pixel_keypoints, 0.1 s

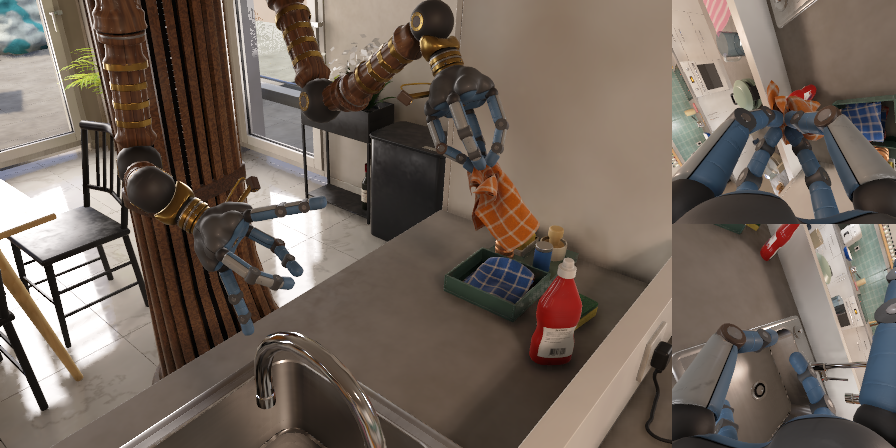R -81 88 993, 85 52 -2, -23 33 -91, 29, tips 0 -25 179, 146 0 157, 0 24 178, -143 0 160. L 261 -112 1036, 29 95 -15, -85 32 41, 9, tips 0 14 177, 13 0 178, 0 -15 177, -13 0 177. Base. Camera 1686, -3 -88 -48

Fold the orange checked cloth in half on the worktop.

R394520500458565502448584497t500500500i500500500m500500500r497500497 L608320494623413488634407491t500483490i473500482m500526483r524500483 B500500500
